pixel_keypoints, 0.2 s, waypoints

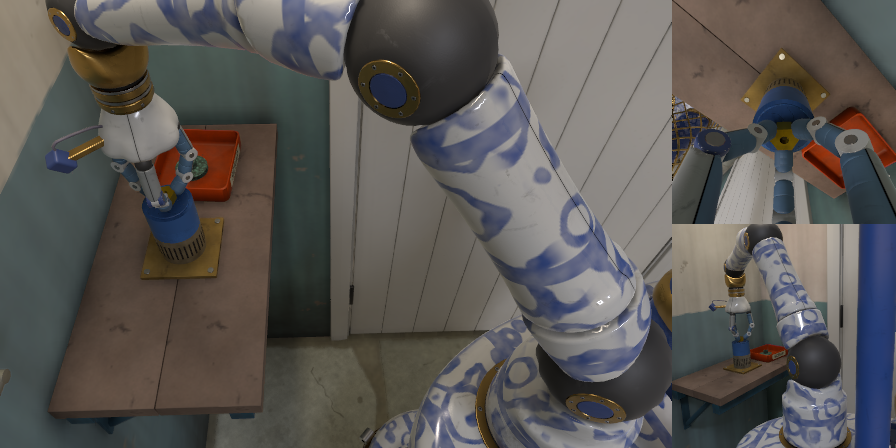R -222 -41 680, 1 63 78, -22 -76 61, 17, tips 0 -16 146, 15 8 146, -15 8 146. Base. Camera 632, 1 -62 -78

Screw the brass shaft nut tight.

R301340498324459505332440492t500520489i476487484m523486485 B500500500
